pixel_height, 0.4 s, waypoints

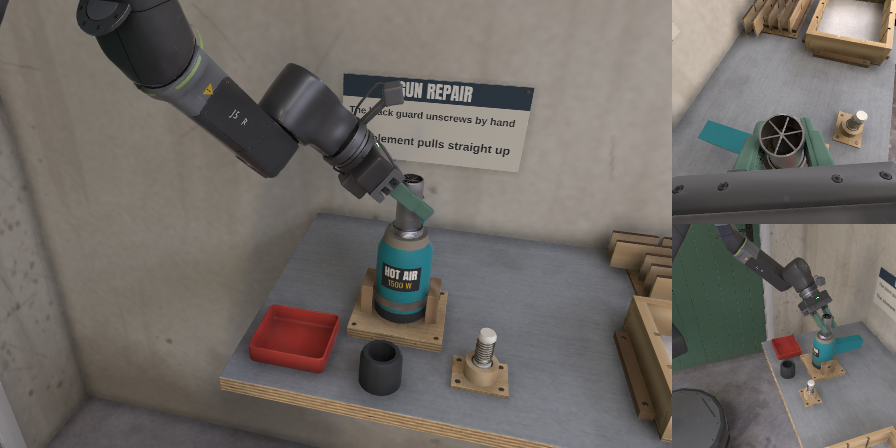R 120 338 668, 73 67 12, 16 0 -99, 35. Camera 539, 1 49 87, 100 -1 0

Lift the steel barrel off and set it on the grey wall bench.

R418189221500494500492
